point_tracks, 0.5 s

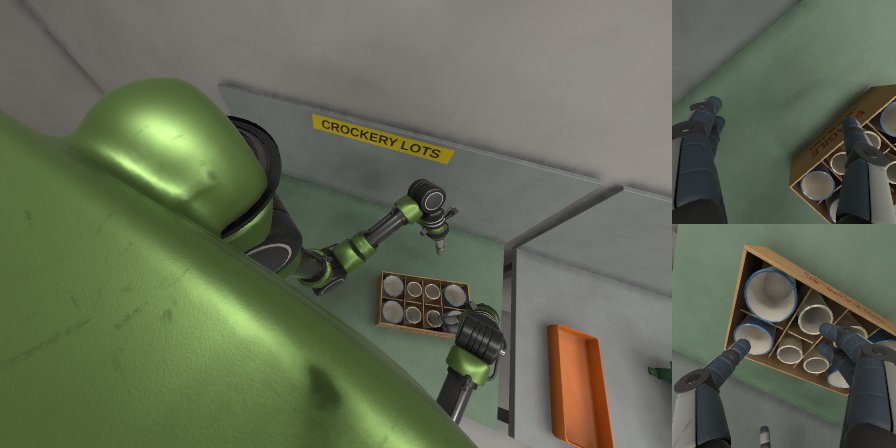R 381 285 705, 4 29 96, -92 39 -8, 75, tips 0 -47 146, 12 46 147, -12 45 147. L 318 34 787, 20 23 95, 49 82 -30, 126, tips 0 75 146, 12 -74 146, -12 -74 146. Base. Camera 921, 0 -48 -88
0: (478.0, 318.1, 0.590)
1: (469.2, 307.1, 0.709)
2: (442.8, 320.0, 0.701)
3: (0.000, -0.047, 0.146)
4: (0.012, 0.046, 0.147)
5: (-0.012, 0.045, 0.147)
10: (432.9, 225.2, 0.672)
11: (438.5, 250.7, 0.765)
12: (413.2, 216.0, 0.809)
13: (0.000, 0.075, 0.146)
14: (0.012, -0.074, 0.146)
15: (-0.012, -0.074, 0.146)
base: (0.000, 0.000, 0.000)

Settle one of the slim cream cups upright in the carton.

0: (444.8, 298.0, 0.643)
1: (424.7, 301.2, 0.755)
2: (417.4, 312.7, 0.727)
3: (0.000, -0.024, 0.146)
4: (0.012, 0.024, 0.147)
5: (-0.012, 0.022, 0.147)
10: (433.0, 224.8, 0.673)
11: (438.6, 250.3, 0.765)
12: (413.2, 215.7, 0.809)
